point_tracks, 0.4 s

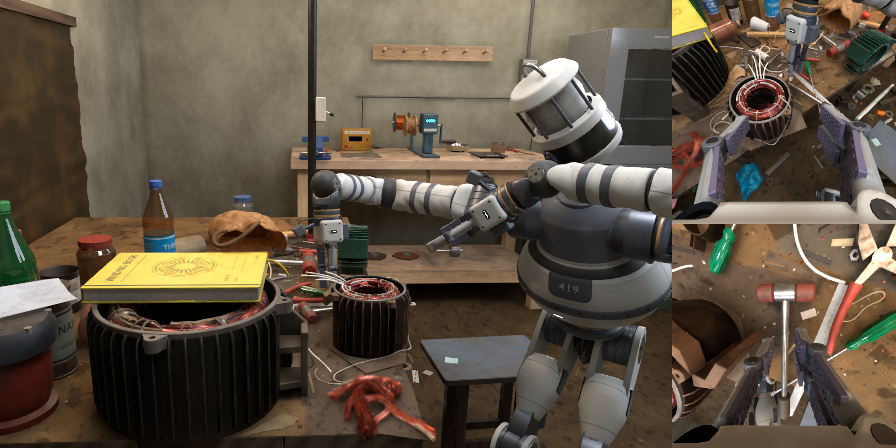R -13 136 1315, 5 100 6, -31 -4 95, 25. L 215 33 1107, -68 49 54, 52 -20 83, 84. Camera 532, 1 -97 -24
0: (326.8, 230.0, 1.308)
1: (332.3, 281.3, 1.294)
2: (326.7, 278.6, 1.337)
10: (491.6, 209.5, 1.042)
11: (450.7, 233.9, 1.150)
12: (432.1, 245.4, 1.064)

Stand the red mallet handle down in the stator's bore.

0: (327.2, 237.8, 1.308)
1: (332.6, 289.1, 1.294)
2: (327.0, 286.2, 1.337)
10: (491.6, 209.5, 1.042)
11: (450.7, 233.9, 1.150)
12: (432.1, 245.5, 1.064)
